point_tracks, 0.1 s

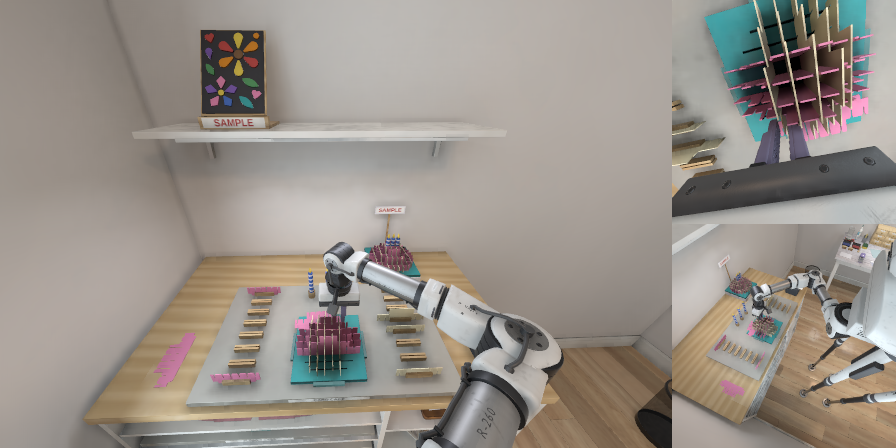R 8 280 672, 0 87 49, -100 1 -3, 13. Base. Camera 656, 0 -87 -49
0: (338.1, 287.0, 0.613)
1: (343.1, 316.0, 0.673)
2: (332.2, 316.3, 0.672)
base: (0.000, 0.000, 0.000)

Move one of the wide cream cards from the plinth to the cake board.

0: (338.2, 288.3, 0.616)
1: (343.1, 317.1, 0.675)
2: (332.2, 317.4, 0.674)
